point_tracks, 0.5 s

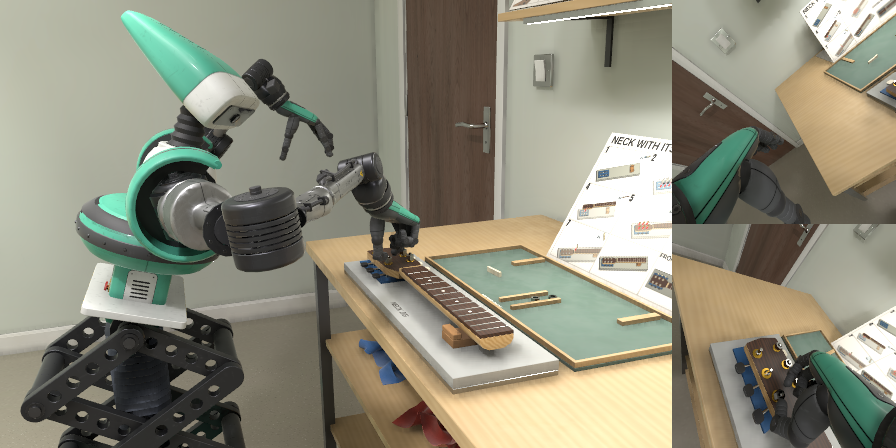R 107 70 1221, 5 97 25, 64 -22 73, 9, tips 18 30 106, 18 64 108, 6 43 73, -10 40 64, -21 39 57. L -73 -173 1542, 5 97 25, -96 11 -24, 96, tips 15 12 123, 21 -106 124, 4 -106 125, -13 -107 122, -28 -104 102. Base. Camera 432, -5 -97 -25
0: (388.2, 198.8, 1.191)
1: (385.3, 260.8, 1.210)
2: (394.0, 256.9, 1.231)
3: (0.018, 0.030, 0.106)
4: (0.018, 0.064, 0.108)
5: (0.006, 0.043, 0.073)
6: (-0.010, 0.040, 0.064)
7: (-0.021, 0.039, 0.057)
10: (302.7, 103.6, 1.512)
11: (282.3, 154.8, 1.528)
12: (328.2, 151.0, 1.556)
13: (0.015, 0.012, 0.123)
14: (0.021, -0.106, 0.124)
15: (0.004, -0.106, 0.125)
16: (-0.013, -0.107, 0.122)
17: (-0.028, -0.104, 0.102)
base: (0.000, 0.000, 0.000)

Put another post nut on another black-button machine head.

0: (419.1, 188.5, 1.159)
1: (415.0, 252.4, 1.178)
2: (424.8, 248.5, 1.199)
3: (0.018, 0.029, 0.106)
4: (0.018, 0.065, 0.107)
5: (0.006, 0.043, 0.074)
6: (-0.010, 0.040, 0.066)
7: (-0.021, 0.039, 0.060)
10: (302.6, 103.5, 1.512)
11: (282.3, 154.7, 1.528)
12: (328.2, 150.9, 1.556)
